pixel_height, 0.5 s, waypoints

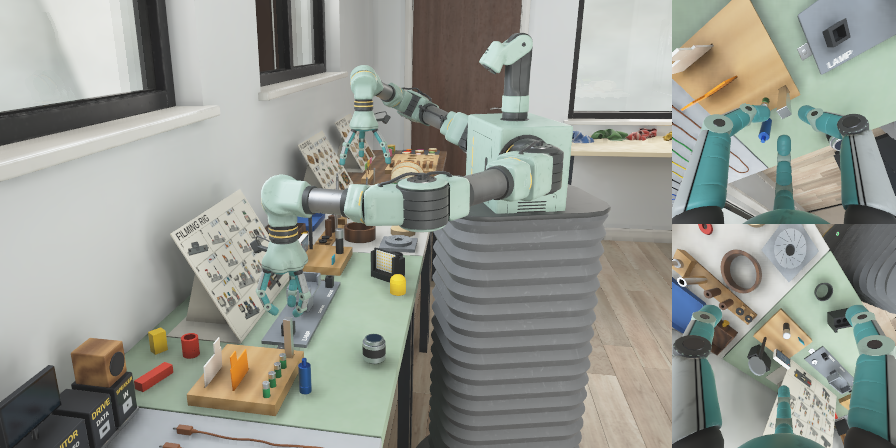R 81 352 1808, 0 100 0, 6 0 -100, 142, tips 0 -82 147, 71 41 147, -71 41 147. L -113 527 1105, 0 100 0, 22 0 98, 38, tips 0 27 147, 23 -13 146, -23 -13 146. Base. Camera 670, -1 30 95, 100 2 0

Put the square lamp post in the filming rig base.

R363157318501500499500i500500500 L287320109500500500496t500496500i497501500m503501500
